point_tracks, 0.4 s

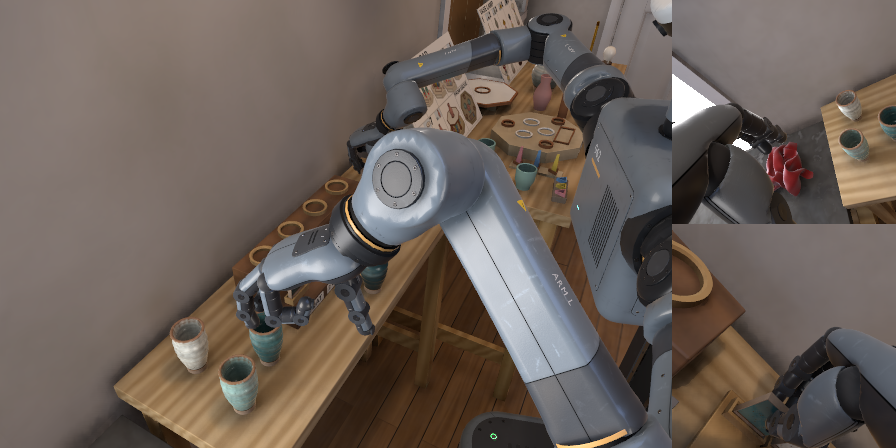R 73 -140 1266, 10 69 71, -89 -26 38, 5, tips 17 35 124, 24 57 125, 6 57 124, -13 40 66. L -29 98 540, 2 80 60, 98 10 -17, 96, tips 17 13 122, 29 -106 123, 6 -107 125, -13 -40 67. Camera 723, -2 -80 -60
0: (361.3, 126.7, 1.181)
1: (368.9, 167.8, 1.261)
2: (359.7, 165.6, 1.271)
3: (0.017, 0.035, 0.124)
4: (0.024, 0.057, 0.125)
5: (0.006, 0.057, 0.124)
6: (-0.013, 0.040, 0.066)
10: (301.2, 225.0, 0.468)
11: (362.2, 323.0, 0.530)
12: (255.8, 308.5, 0.550)
13: (0.017, 0.013, 0.122)
14: (0.029, -0.106, 0.123)
15: (0.006, -0.107, 0.125)
16: (-0.013, -0.040, 0.067)

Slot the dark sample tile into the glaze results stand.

0: (361.6, 125.6, 1.180)
1: (368.3, 166.6, 1.261)
2: (361.0, 164.8, 1.269)
3: (0.019, 0.054, 0.118)
4: (0.023, 0.049, 0.122)
5: (0.006, 0.047, 0.121)
6: (-0.013, 0.040, 0.061)
10: (301.2, 224.9, 0.468)
11: (362.1, 323.0, 0.530)
12: (255.7, 308.4, 0.550)
